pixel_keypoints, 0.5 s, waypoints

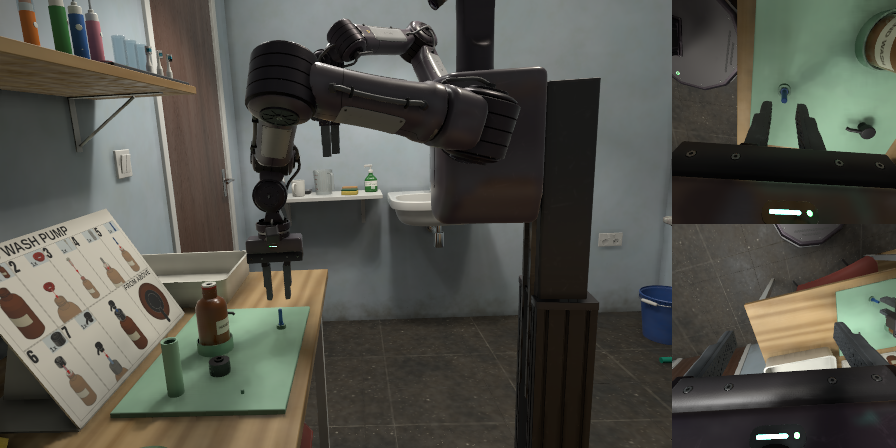R -11 -187 1144, 5 98 21, -18 21 -96, 110. L -119 144 938, 5 98 20, -100 6 -2, 26. Base. Camera 415, -5 -98 -21

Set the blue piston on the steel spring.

R492317500499387500490392500 L439546507432629507454627507 B500500500
